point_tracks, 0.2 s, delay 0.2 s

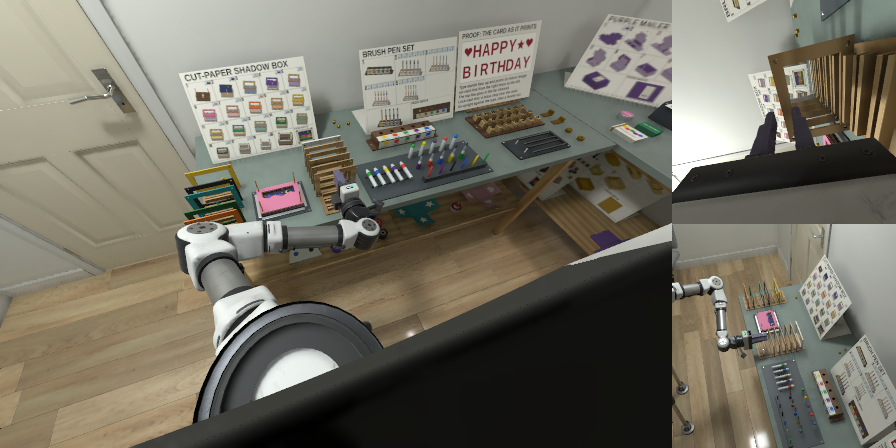R 4 -143 754, -31 -75 58, 2 60 80, 22. Base. Camera 642, 0 -57 -82
0: (350.0, 204.1, 0.685)
1: (336.3, 171.1, 0.737)
2: (336.5, 181.4, 0.771)
base: (0.000, 0.000, 0.000)

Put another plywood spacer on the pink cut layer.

0: (348.4, 200.2, 0.707)
1: (335.3, 167.3, 0.754)
2: (335.5, 177.1, 0.789)
